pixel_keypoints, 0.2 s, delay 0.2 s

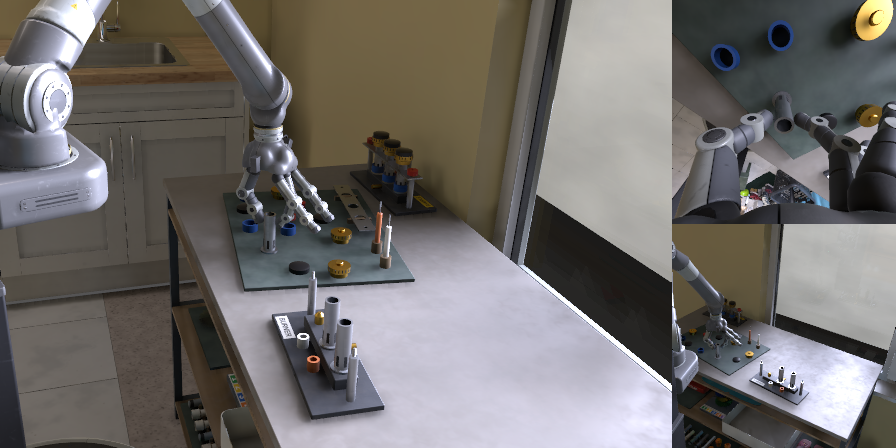R -142 -16 1616, -2 92 40, 91 18 -37, 28, tips 0 -27 176, 30 124 157, 0 24 178, -30 121 160. Base. Camera 759, 6 -91 -42

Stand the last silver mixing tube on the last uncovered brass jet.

R433409500428485497439489502t500509498i500495504m500487496r500501499 B500500500
